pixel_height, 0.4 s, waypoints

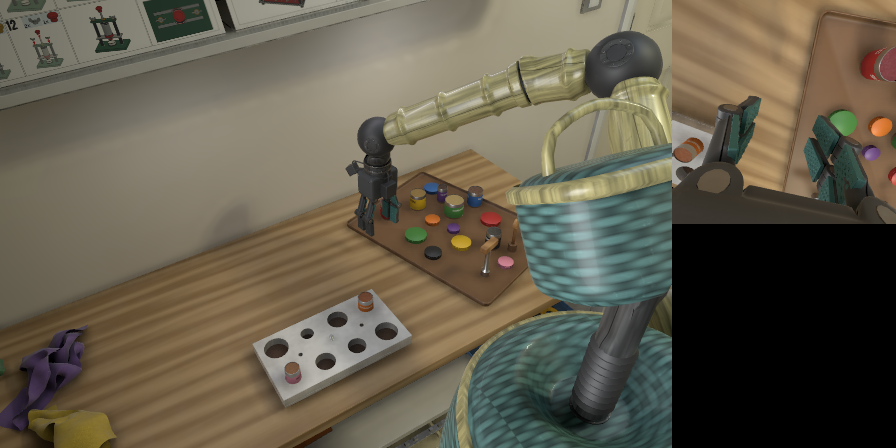R 48 825 1032, -1 100 -1, 80 1 60, 65. Camera 949, -4 63 78, 100 7 0

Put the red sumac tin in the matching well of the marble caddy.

R387190097501500500500
